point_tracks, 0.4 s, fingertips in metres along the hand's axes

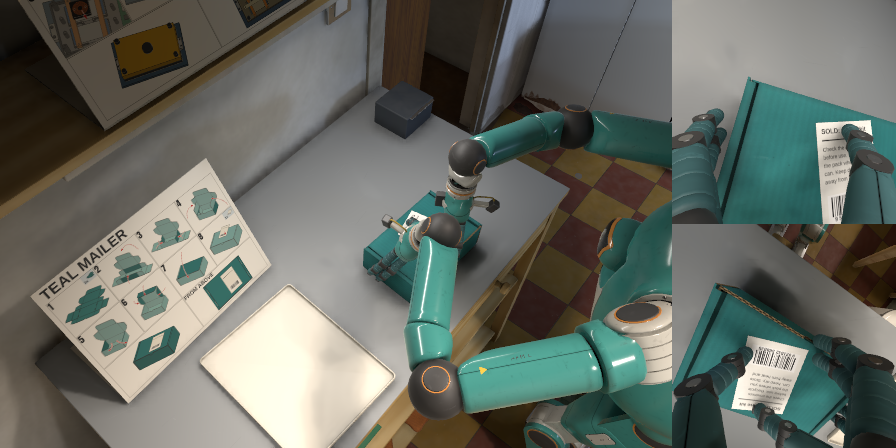R 251 30 1321, 0 67 74, -14 74 -66, 66, tips 0 -44 146, 12 40 146, -12 40 146. L 128 53 1333, -29 17 94, 55 -78 30, 126, tips 0 74 146, 12 -73 147, -12 -73 147. Base. Camera 2008, -1 -60 -80
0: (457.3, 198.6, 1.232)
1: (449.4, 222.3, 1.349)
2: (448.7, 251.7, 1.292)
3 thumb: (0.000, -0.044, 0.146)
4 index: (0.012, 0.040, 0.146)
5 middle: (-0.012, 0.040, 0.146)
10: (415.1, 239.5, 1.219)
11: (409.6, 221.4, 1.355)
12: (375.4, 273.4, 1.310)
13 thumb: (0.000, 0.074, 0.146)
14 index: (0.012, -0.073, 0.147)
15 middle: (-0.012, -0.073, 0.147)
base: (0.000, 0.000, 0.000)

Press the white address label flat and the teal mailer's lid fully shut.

0: (457.2, 198.4, 1.229)
1: (449.1, 226.0, 1.340)
2: (448.8, 248.7, 1.295)
3 thumb: (0.000, -0.032, 0.145)
4 index: (0.012, 0.039, 0.146)
5 middle: (-0.012, 0.039, 0.146)
10: (414.5, 240.2, 1.224)
11: (407.3, 225.6, 1.358)
12: (376.1, 272.9, 1.314)
13 thumb: (0.000, 0.067, 0.148)
14 index: (0.012, -0.073, 0.146)
